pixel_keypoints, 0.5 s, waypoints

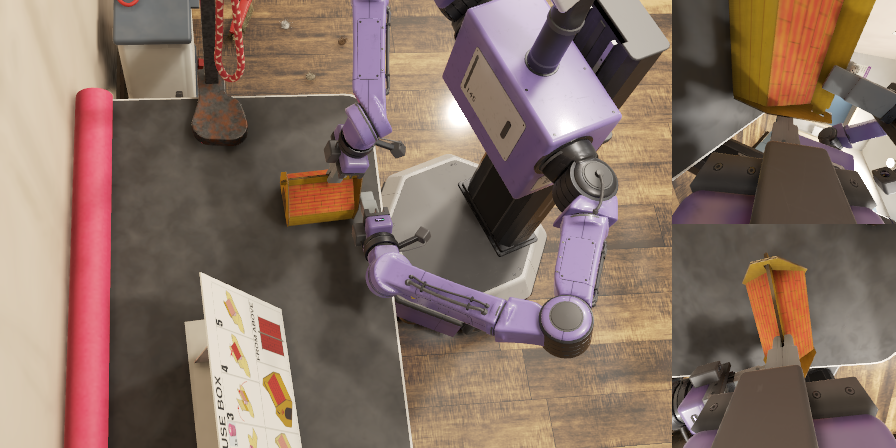R -2 -98 1737, -29 43 85, -17 -90 39, 3. L 62 -52 1773, -19 -72 67, 4 -69 -72, 0. Base. Camera 1654, 10 -41 -91

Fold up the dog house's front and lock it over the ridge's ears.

R515382501498433502497422500 L536526499524457499524467499 B500500500
